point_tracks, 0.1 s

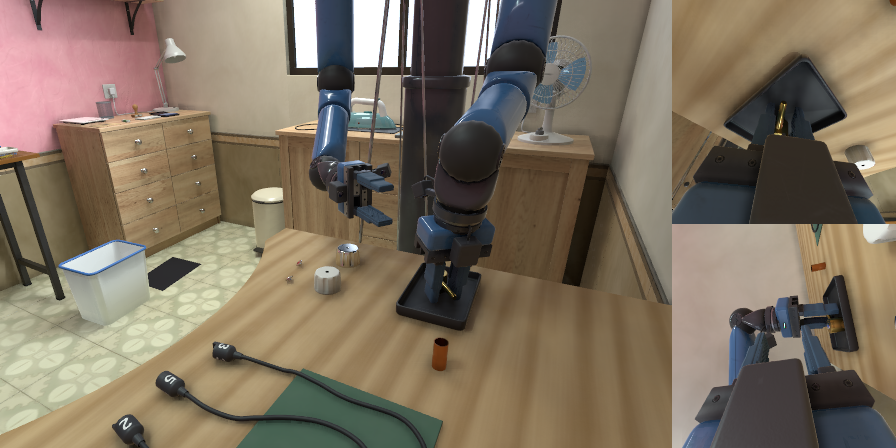R 77 -33 666, 43 33 -84, 2 93 38, 48. L 164 101 614, -2 86 52, -98 9 -18, 26. Camera 348, -2 -93 -38
0: (347.9, 184.9, 0.767)
1: (381.8, 183.3, 0.653)
2: (380.8, 222.3, 0.679)
10: (455.5, 221.7, 0.552)
11: (428.0, 291.0, 0.610)
12: (456.1, 287.4, 0.618)

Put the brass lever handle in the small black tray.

0: (348.0, 184.9, 0.766)
1: (381.9, 183.5, 0.653)
2: (380.8, 222.4, 0.679)
10: (457.3, 205.5, 0.543)
11: (429.2, 277.3, 0.601)
12: (457.6, 273.9, 0.609)
